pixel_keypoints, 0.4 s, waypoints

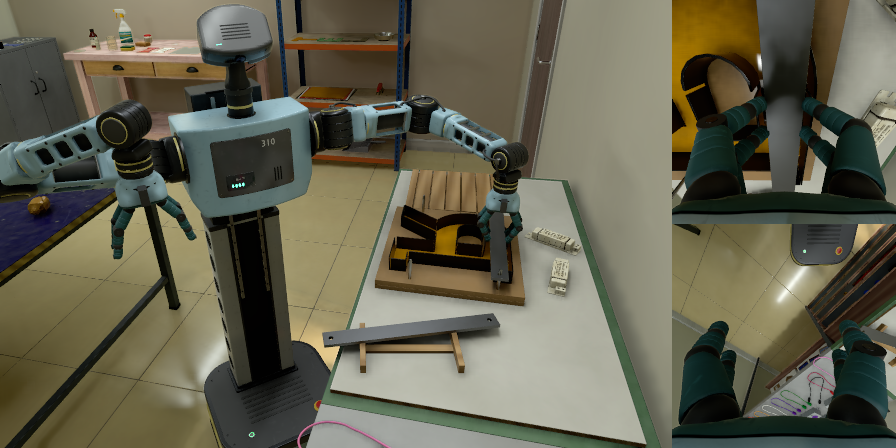R -340 26 929, 3 86 50, 90 -24 37, 112, tips 19 -66 131, 19 66 131, -19 66 131, -19 -66 131. L 432 28 1331, 3 86 50, 97 10 -22, 33, tips 19 25 130, 19 -24 131, -19 -24 131, -19 25 131. Base. Camera 794, -3 -86 -50

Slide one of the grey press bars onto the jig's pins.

R302433500281533500353507500r500500500 L666454500671515500647512501t500503500i500497500m500497500r500503500 B500500500
